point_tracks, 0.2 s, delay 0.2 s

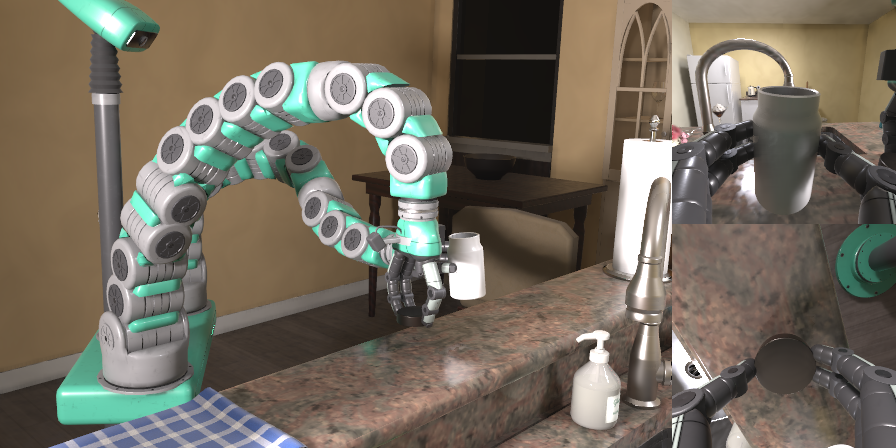R 124 135 1156, 0 98 19, -44 -17 88, 47, tips 0 -32 145, 12 32 146, -12 31 146. L 217 66 1271, 65 10 -75, -76 18 -63, 52, tips 0 37 145, 12 -33 146, -12 -33 146. Camera 430, 2 -98 -20
0: (416.6, 234.2, 1.133)
1: (426.9, 316.1, 1.127)
2: (403.6, 304.1, 1.186)
3: (0.000, -0.032, 0.145)
4: (0.012, 0.032, 0.146)
5: (-0.012, 0.031, 0.146)
10: (411.5, 252.5, 1.362)
11: (448.6, 266.4, 1.248)
12: (476.1, 257.3, 1.294)
13: (0.000, 0.037, 0.145)
14: (0.012, -0.033, 0.146)
15: (-0.012, -0.033, 0.146)

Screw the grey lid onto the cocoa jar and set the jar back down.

0: (416.4, 175.4, 1.130)
1: (430.4, 255.4, 1.124)
2: (410.3, 251.1, 1.170)
3: (0.000, -0.001, 0.133)
4: (0.012, 0.006, 0.139)
5: (-0.012, 0.006, 0.138)
10: (411.5, 252.4, 1.362)
11: (451.5, 265.3, 1.253)
12: (473.3, 258.1, 1.289)
13: (0.000, 0.004, 0.134)
14: (0.012, -0.007, 0.140)
15: (-0.012, -0.005, 0.138)
